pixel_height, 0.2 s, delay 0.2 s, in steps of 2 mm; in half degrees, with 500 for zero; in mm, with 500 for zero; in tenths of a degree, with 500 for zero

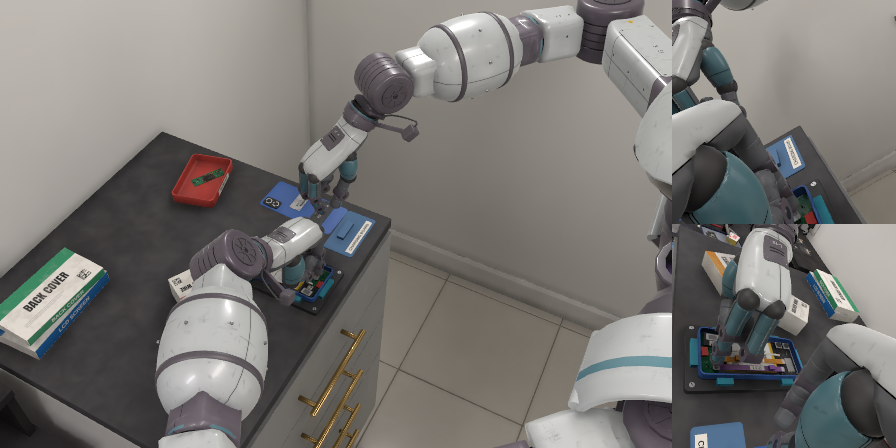R -9 932 920, 0 100 0, -89 0 -45, 0, tips 21 44 153, 24 72 155, 8 54 93. L -34 980 799, 24 95 22, -48 31 -82, 0, tips 30 -54 100, 26 -60 154, 8 -54 93. Base. Camera 1911, 0 73 68, 100 0 0

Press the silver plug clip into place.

R327202490t500500500i500500500m500500500 L314268466500502500500t500499500i500501500m501500500 B500500500
